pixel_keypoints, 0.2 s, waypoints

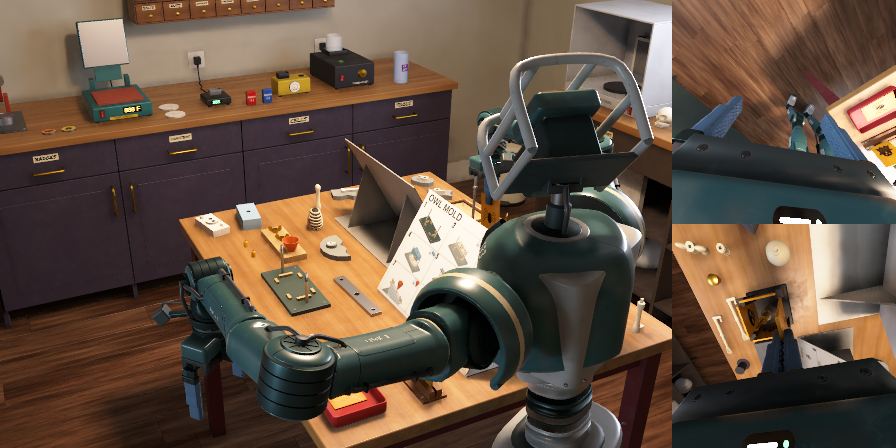R 404 -63 1968, 6 93 37, -90 21 -38, 3. L -192 271 1239, 1 90 44, 44 -40 80, 110. Base. Camera 1053, -1 -90 -44

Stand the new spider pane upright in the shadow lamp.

R655399500658464500650466500 L377653500 B500500500
